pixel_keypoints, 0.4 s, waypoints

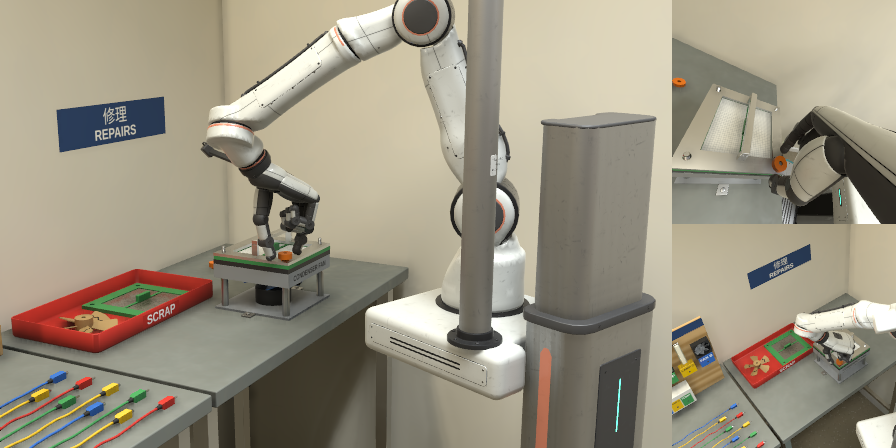R -107 50 1796, 0 97 23, 78 -14 61, 26, tips 21 34 176, 23 100 178, 9 62 95, -14 59 84, -31 57 76. Base. Camera 605, 0 -97 -23

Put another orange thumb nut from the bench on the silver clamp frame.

R438420505429509502448503508t500497500i499502500m500499509r500499508l501499507 B499500500
